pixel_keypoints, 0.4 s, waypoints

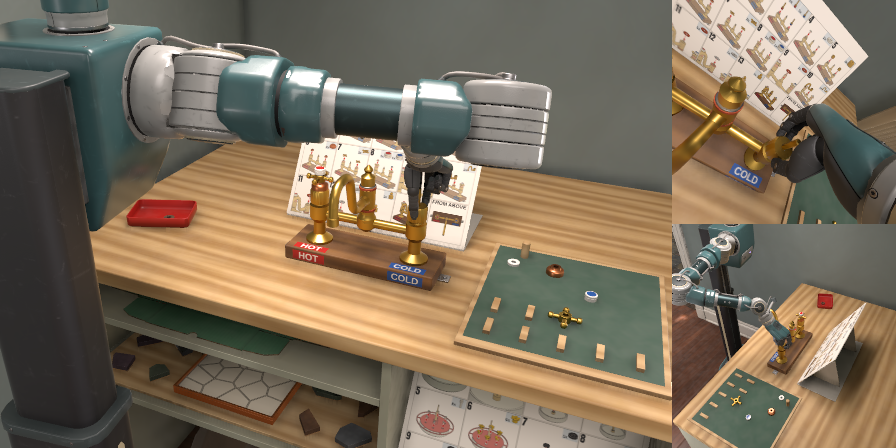R 153 -32 1208, -2 90 44, 36 -41 84, 31, tips 14 24 124, 24 69 125, 7 70 125, -10 42 56, -22 42 51. Base. Camera 1512, 2 -89 -45

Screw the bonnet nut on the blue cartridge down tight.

R585384501572476512588472489t503517496i499492498m499491497r500500501l501499501 B500500500
